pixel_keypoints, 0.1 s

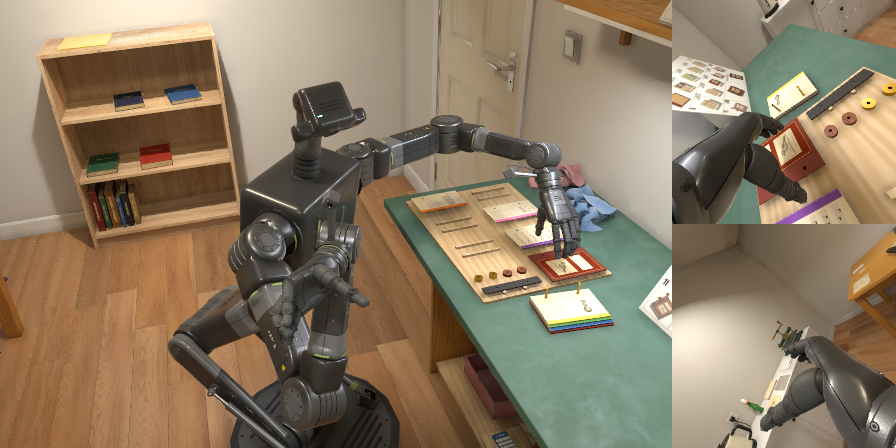R -16 127 888, 38 42 -82, -92 24 -30, 96, tips 15 -12 123, 21 106 124, 4 106 125, -13 107 122, -28 104 102. L 545 47 1581, 5 86 50, -21 -48 85, 96, tips 15 9 124, 21 -105 125, 4 -105 125, -12 -106 121, -28 -104 102. Base. Camera 955, -6 -86 -51

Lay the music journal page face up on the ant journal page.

R460569500524613500450647500 L710454533694498531717531533t500506499i500497499m500497500r500497500l500498498
